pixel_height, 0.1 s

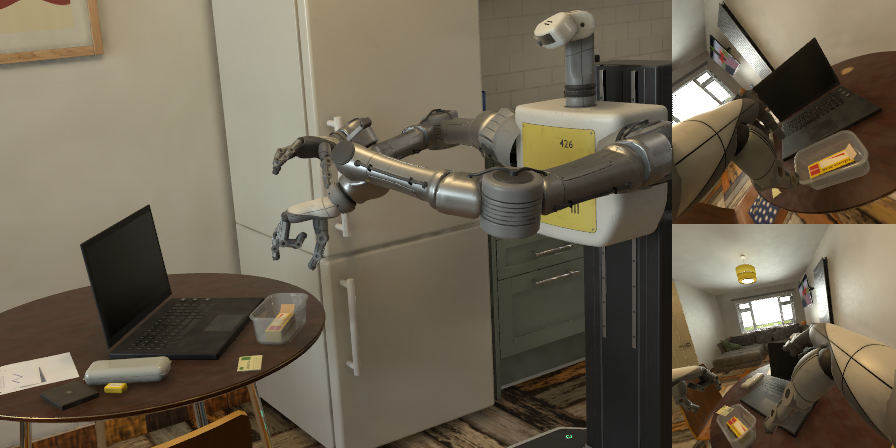R -103 384 2073, -20 53 -82, -90 -44 -6, 104, tips 9 -10 133, 25 112 135, 7 113 135, -11 113 131. L -122 498 1760, -30 95 2, 95 30 -9, 38, tips 12 -14 134, 16 -88 136, 7 -47 80, -11 -43 71. Camera 670, -2 24 97, 100 8 0

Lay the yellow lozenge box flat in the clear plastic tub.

R304172286500500500500 L295257172500500500507t499504500i500496500m500500500r500500500
